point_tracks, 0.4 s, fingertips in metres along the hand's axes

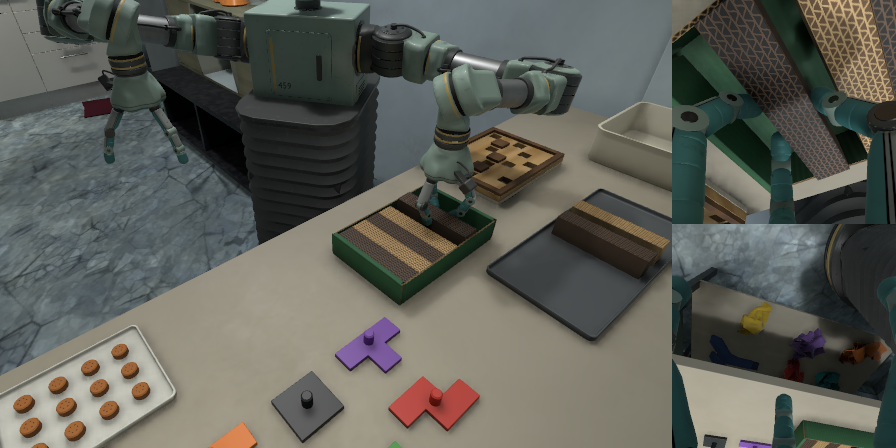R -366 -154 842, 1 79 61, 87 -30 38, 142, tips 0 -82 146, 71 41 146, -71 41 147. L 201 -24 825, 1 79 61, -77 40 -50, 38, tips 0 31 147, 20 -15 145, -20 -15 145. Base. Camera 1364, -1 -79 -61
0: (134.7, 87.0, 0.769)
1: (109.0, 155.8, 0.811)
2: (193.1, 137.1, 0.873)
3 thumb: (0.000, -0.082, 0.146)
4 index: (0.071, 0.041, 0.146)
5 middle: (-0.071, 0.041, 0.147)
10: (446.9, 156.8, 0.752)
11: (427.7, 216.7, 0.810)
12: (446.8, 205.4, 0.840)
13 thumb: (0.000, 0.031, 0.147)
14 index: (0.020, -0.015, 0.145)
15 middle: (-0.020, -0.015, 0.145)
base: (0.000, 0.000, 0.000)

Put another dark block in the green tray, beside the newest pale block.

0: (134.7, 86.9, 0.769)
1: (109.0, 155.8, 0.811)
2: (193.1, 137.1, 0.873)
3 thumb: (0.000, -0.082, 0.147)
10: (447.2, 162.7, 0.757)
11: (430.5, 220.4, 0.819)
12: (444.6, 212.0, 0.841)
13 thumb: (0.000, 0.021, 0.144)
14 index: (0.016, -0.010, 0.143)
15 middle: (-0.015, -0.009, 0.143)
